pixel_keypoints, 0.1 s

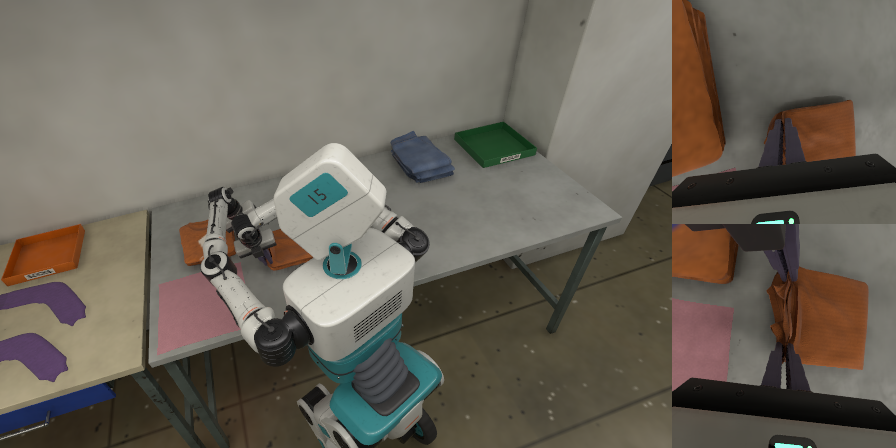R -247 132 1513, 15 48 87, 94 -35 3, 8. L -294 46 1614, 38 52 76, 85 -53 -6, 5. Base. Camera 1936, -8 -74 -67

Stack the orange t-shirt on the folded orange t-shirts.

R421527494429550494434547494 L406487494424511495421513494
